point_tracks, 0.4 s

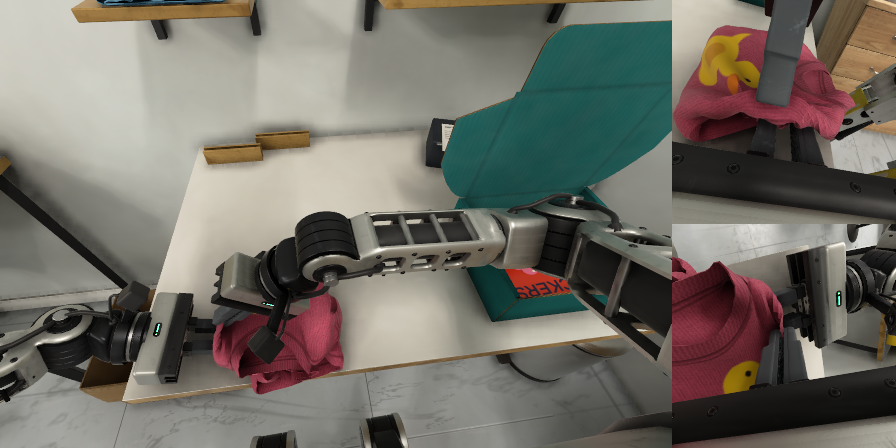R -158 131 409, -71 51 49, -70 -38 -60, 2. L -146 170 434, 93 14 33, 11 76 -64, 15. Base. Head -8 50. Camera 1247, 0 -64 -77
0: (274.8, 280.2, 0.350)
1: (231.1, 316.5, 0.416)
2: (216.5, 313.6, 0.402)
10: (147.1, 335.1, 0.394)
11: (237.3, 347.9, 0.422)
12: (239.6, 324.4, 0.445)
base: (0.000, 0.000, 0.000)
head: (-0.139, 0.874)

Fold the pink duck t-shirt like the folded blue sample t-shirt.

0: (274.7, 280.2, 0.350)
1: (230.3, 316.4, 0.415)
2: (217.2, 313.7, 0.403)
10: (144.1, 335.8, 0.394)
11: (234.4, 349.9, 0.422)
12: (237.1, 324.3, 0.446)
